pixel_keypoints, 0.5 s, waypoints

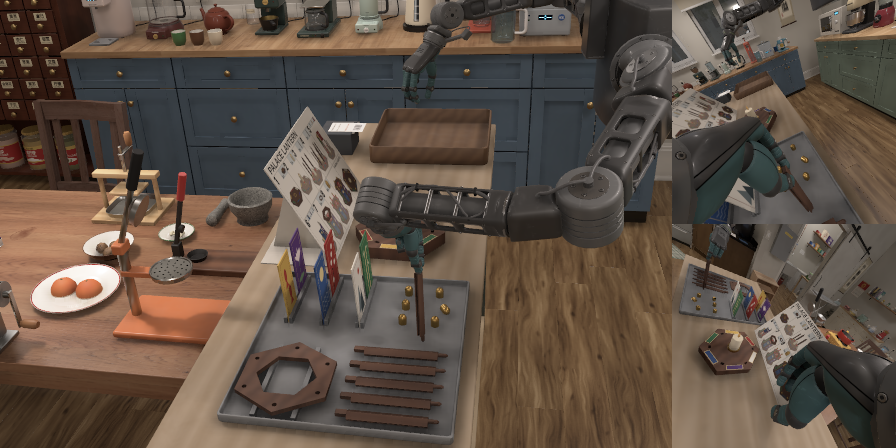R 232 -348 2034, 7 88 48, -83 32 -46, 28, tips 15 25 124, 23 68 125, 6 68 125, -10 40 66. L 163 78 1469, 29 86 42, -21 48 -85, 1, tips 15 -35 124, 16 -58 125, 6 -44 68, -10 -41 60. Base. Camera 988, -7 -87 -48

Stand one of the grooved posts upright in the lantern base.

R583243500591304501576311499t500500500i500500500m500500500r500500499 L572457486589539488590534484t501494499i500503499m500500500r500500500 B500499500
